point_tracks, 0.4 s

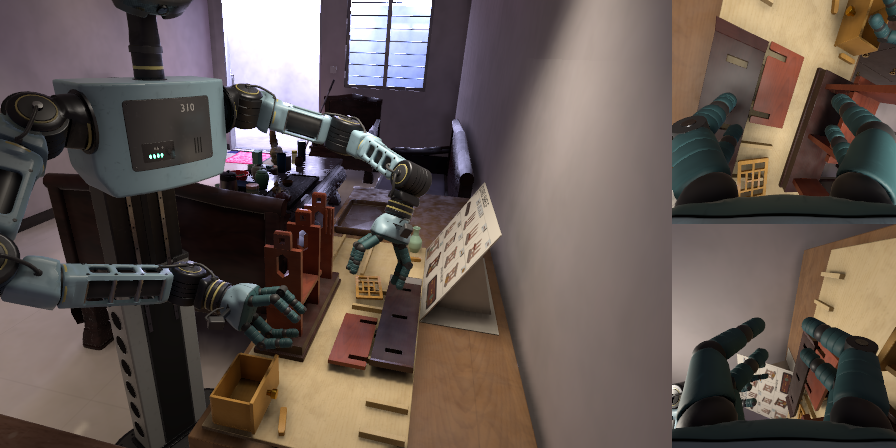R -81 185 750, 94 32 -14, -27 92 29, 35, tips 19 -26 131, 19 25 131, -19 26 131, -19 -25 131. L 87 109 894, -34 94 5, -92 -32 -21, 92, tips 19 54 131, 19 -54 132, -19 -54 131, -19 54 131. Base. Camera 628, 3 -92 -39
0: (232.0, 301.1, 0.767)
1: (294.5, 311.2, 0.742)
2: (287.3, 336.5, 0.758)
3: (0.019, -0.026, 0.131)
4: (0.019, 0.025, 0.131)
5: (-0.019, 0.026, 0.131)
6: (-0.019, -0.025, 0.131)
10: (393.7, 221.5, 0.888)
11: (351.1, 265.2, 0.883)
12: (397.4, 280.5, 0.906)
13: (0.019, 0.054, 0.131)
14: (0.019, -0.054, 0.132)
15: (-0.019, -0.054, 0.131)
16: (-0.019, 0.054, 0.131)
base: (0.000, 0.000, 0.000)

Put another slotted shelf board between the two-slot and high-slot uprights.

0: (231.9, 301.2, 0.767)
1: (294.5, 311.3, 0.742)
2: (287.3, 336.7, 0.758)
3: (0.019, -0.025, 0.131)
10: (387.5, 251.1, 0.899)
11: (360.3, 299.4, 0.937)
12: (409.9, 304.0, 0.918)
16: (-0.019, 0.055, 0.131)
